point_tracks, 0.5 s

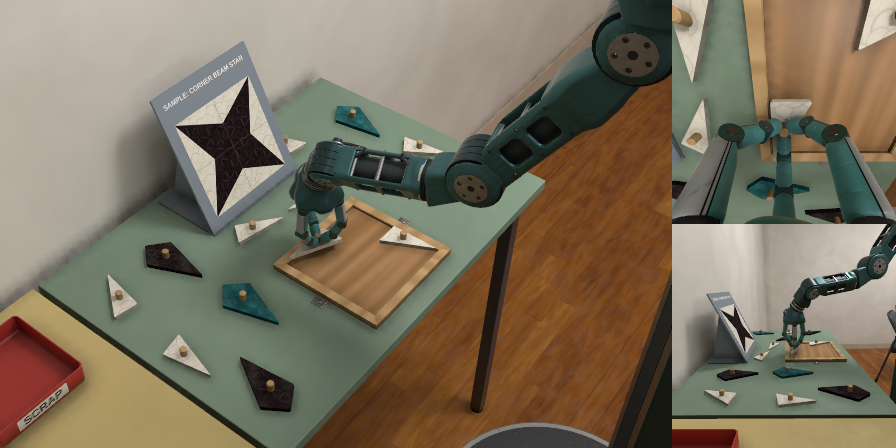R -34 21 1768, 1 72 69, 38 64 -67, 7, tips 0 -12 151, 10 6 151, -10 6 151. Base. Camera 1290, 0 -72 -69
0: (315.6, 186.7, 1.684)
1: (314.3, 229.7, 1.777)
2: (319.6, 239.0, 1.759)
3: (0.000, -0.012, 0.151)
4: (0.010, 0.006, 0.151)
5: (-0.010, 0.006, 0.151)
base: (0.000, 0.000, 0.000)

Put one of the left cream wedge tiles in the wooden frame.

0: (315.1, 188.5, 1.688)
1: (314.3, 232.4, 1.778)
2: (318.2, 239.4, 1.765)
3: (0.000, 0.000, 0.144)
4: (-0.007, -0.004, 0.140)
5: (0.007, -0.004, 0.140)
